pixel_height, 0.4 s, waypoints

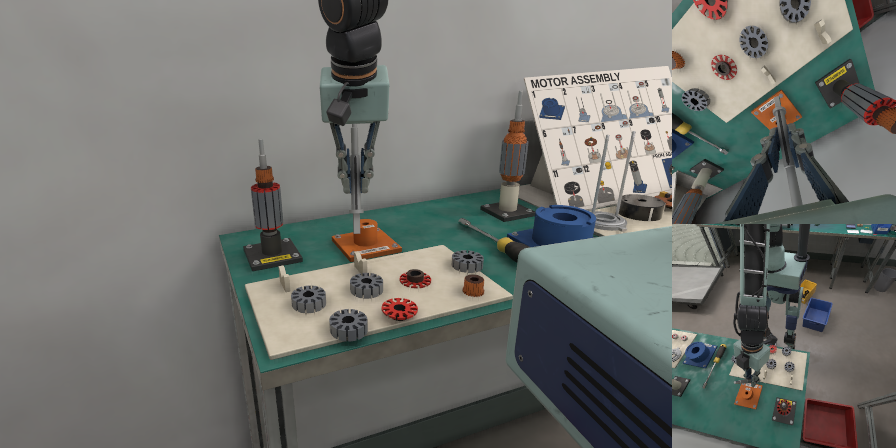R 24 226 736, 0 94 33, -100 0 3, 15. Base. Camera 362, -1 38 92, 100 4 0

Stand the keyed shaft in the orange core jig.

R362170142530471503485 B500500500
